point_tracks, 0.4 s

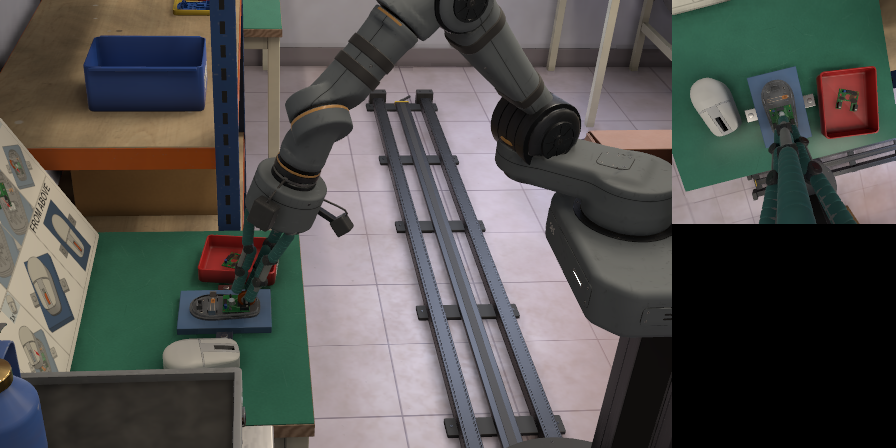R -129 92 1339, -36 78 50, -52 -62 59, 11. Camera 851, 4 -84 -54
0: (273.4, 221.7, 1.279)
1: (251.3, 293.3, 1.330)
2: (241.4, 279.3, 1.348)

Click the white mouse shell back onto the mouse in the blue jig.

0: (274.2, 222.2, 1.280)
1: (254.5, 297.4, 1.326)
2: (239.6, 276.3, 1.354)
